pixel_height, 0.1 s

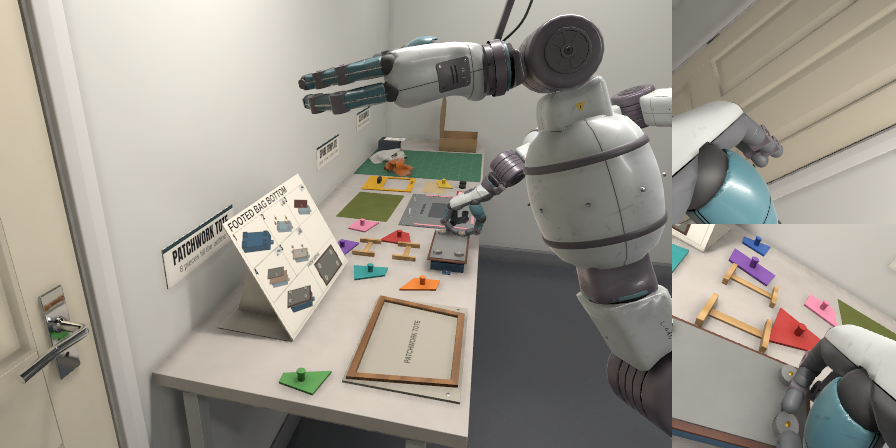R 385 588 1406, 0 100 -1, -87 0 49, 8, tips 20 38 133, 28 75 136, 9 56 78. L 18 48 671, -73 9 68, 66 -19 73, 119, tips 21 14 152, 30 -130 154, 6 -130 154. Base. Camera 636, 0 36 93, 100 1 0

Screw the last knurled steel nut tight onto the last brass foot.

R461234046501528500492t508519491i503481489m500500500 L349072588t500500500i500500500m500500500 B500500500
